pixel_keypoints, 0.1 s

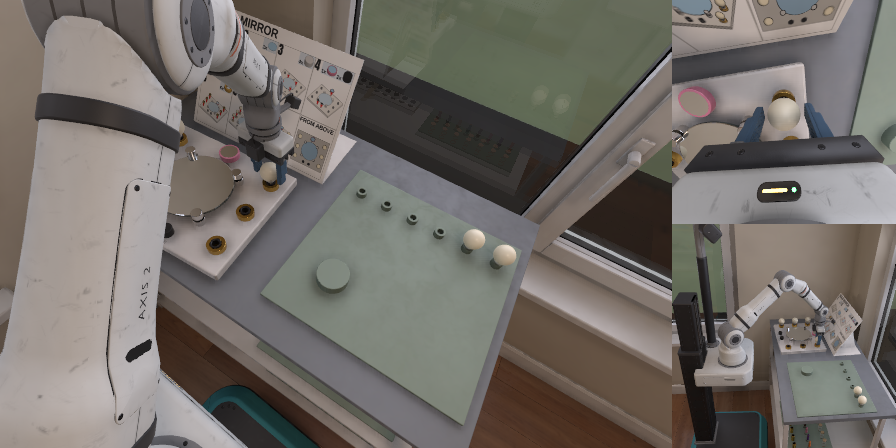R -153 -119 788, -8 56 83, 84 48 -24, 57. Base. Camera 671, 8 -56 -82

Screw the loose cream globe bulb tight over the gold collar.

R428361500426417491441425509
